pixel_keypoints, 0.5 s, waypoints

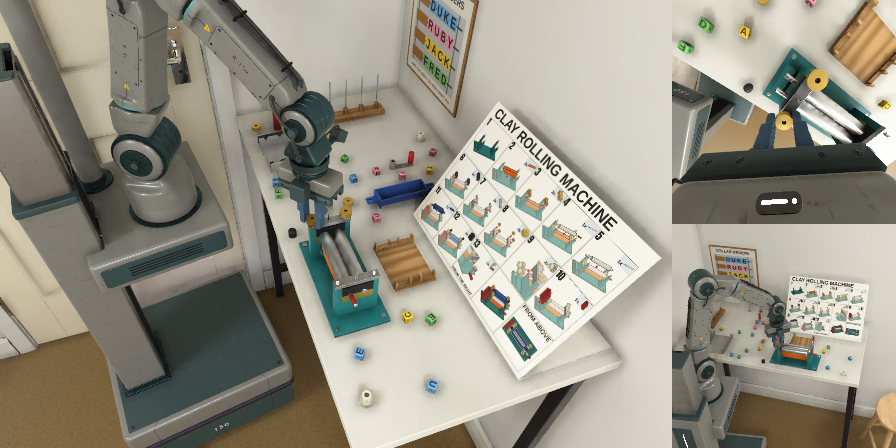R -45 -11 960, 0 70 71, 86 37 -36, 24. Camera 796, 0 -70 -72

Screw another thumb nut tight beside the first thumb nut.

R473417500476484499475495501
